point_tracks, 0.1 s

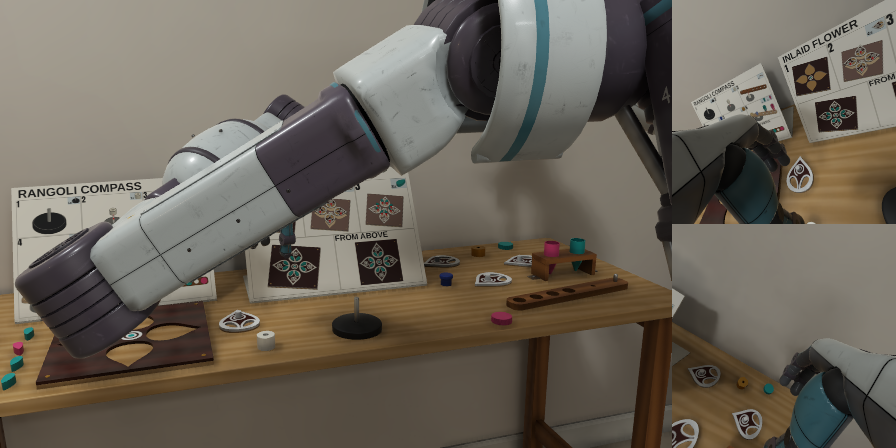R 490 -181 1483, 2 97 24, -21 -23 95, 73, tips 22 12 153, 34 108 155, 9 103 155. L -121 34 1164, 3 97 25, 62 18 -76, 69, tips 22 -12 153, 34 -100 155, 9 -103 154. Base. Camera 514, -2 -97 -25
0: (543.9, 95.3, 1.455)
1: (551.6, 149.0, 1.439)
2: (530.9, 144.7, 1.527)
3: (0.022, 0.012, 0.153)
4: (0.034, 0.108, 0.155)
5: (0.009, 0.103, 0.155)
10: (266.6, 177.7, 1.134)
11: (283.5, 245.9, 1.130)
12: (257.8, 236.3, 1.198)
13: (0.022, -0.012, 0.153)
14: (0.034, -0.100, 0.155)
15: (0.009, -0.103, 0.154)
base: (0.000, 0.000, 0.000)

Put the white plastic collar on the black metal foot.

0: (544.5, 98.2, 1.461)
1: (551.2, 151.6, 1.450)
2: (532.4, 147.1, 1.531)
3: (0.022, 0.015, 0.153)
4: (0.034, 0.101, 0.155)
5: (0.009, 0.100, 0.155)
10: (262.5, 208.9, 1.129)
11: (280.1, 276.3, 1.131)
12: (252.5, 267.4, 1.185)
13: (0.022, -0.018, 0.153)
14: (0.034, -0.097, 0.155)
15: (0.009, -0.099, 0.154)
